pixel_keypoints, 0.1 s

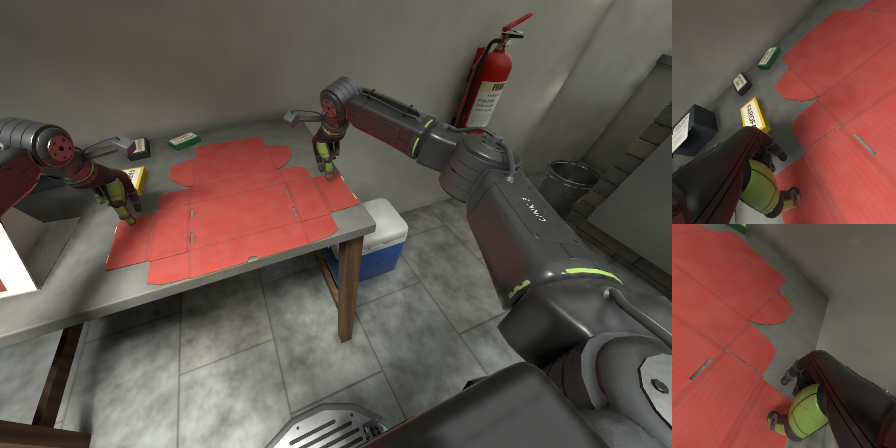R -31 -146 706, 6 81 59, -36 -53 77, 25, tips 15 19 124, 16 75 126, 6 43 74, -10 40 66, -21 39 60. L -463 -26 584, 6 80 60, 35 54 -76, 25, tips 15 -19 124, 16 -75 126, 6 -43 75, -10 -40 67, -21 -39 60. Base. Camera 427, 0 -70 -72

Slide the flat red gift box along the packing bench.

R484357507492429502485417511t500500500i500500500m500500500r500500500l500500500 L268413508297495503303478512t500500500i500500500m500500500r500500500l500500500 B500500500
